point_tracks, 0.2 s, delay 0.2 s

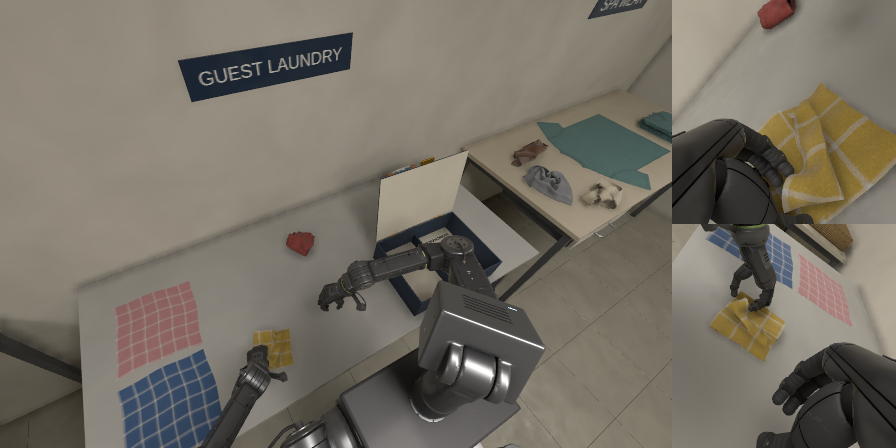R -12 276 1009, 6 63 77, -100 7 2, 24, tips 13 21 105, 17 58 105, 4 57 106, -11 58 102, -23 59 91. L -237 460 1020, -5 63 77, 20 76 -61, 33, tips 13 -16 105, 18 -62 105, 3 -62 105, -10 -63 102, -24 -64 92. Base. Camera 1116, 5 -64 -77
0: (328.7, 289.7, 0.917)
1: (338.1, 306.1, 1.009)
2: (324.9, 307.0, 1.010)
3: (0.013, 0.021, 0.105)
4: (0.017, 0.058, 0.105)
5: (0.004, 0.057, 0.106)
6: (-0.011, 0.058, 0.102)
7: (-0.023, 0.059, 0.091)
10: (259.0, 349.4, 0.928)
11: (264.6, 369.0, 1.004)
12: (263.7, 352.6, 1.036)
13: (0.013, -0.016, 0.105)
14: (0.018, -0.062, 0.105)
15: (0.003, -0.062, 0.105)
16: (-0.010, -0.063, 0.102)
17: (-0.024, -0.064, 0.092)
base: (0.000, 0.000, 0.000)

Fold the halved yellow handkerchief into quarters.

0: (328.6, 289.6, 0.917)
1: (338.1, 306.0, 1.009)
2: (324.8, 306.9, 1.010)
3: (0.013, 0.020, 0.104)
6: (-0.010, 0.058, 0.102)
10: (259.0, 349.4, 0.927)
11: (264.5, 366.9, 1.008)
12: (263.8, 354.6, 1.032)
13: (0.013, -0.023, 0.105)
14: (0.018, -0.054, 0.105)
15: (0.003, -0.053, 0.105)
16: (-0.010, -0.055, 0.102)
17: (-0.023, -0.056, 0.092)
